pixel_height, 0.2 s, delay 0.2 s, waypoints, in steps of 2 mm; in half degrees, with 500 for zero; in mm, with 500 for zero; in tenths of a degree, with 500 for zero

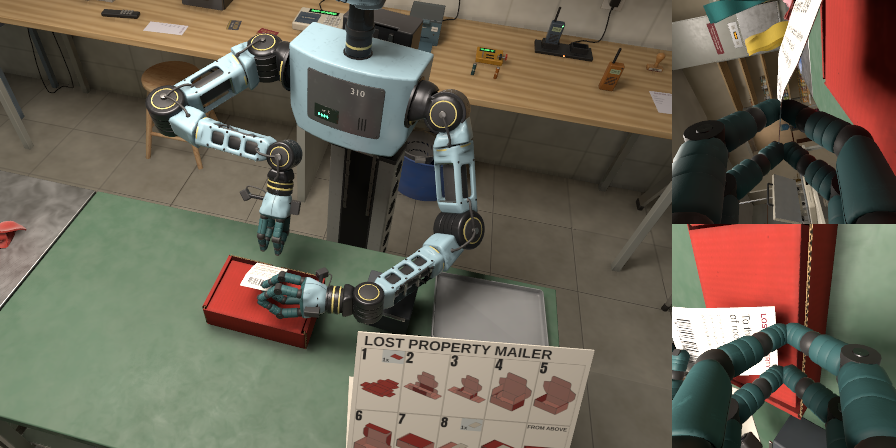R -108 931 770, -13 85 -51, 21 53 82, 0, tips 18 -3 130, 19 7 131, -19 4 131, -19 -5 131. L -108 918 629, -99 6 12, 4 98 -19, 0, tips 18 3 130, 19 -8 130, -19 -5 130, -19 5 130. Base. Camera 1882, 3 74 67, 100 -5 0

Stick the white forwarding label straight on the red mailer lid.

R270261470t500523485i500465474m500465472r500534473 L266296477490502503500t500489495i499520489m500516492r500484492 B500500500
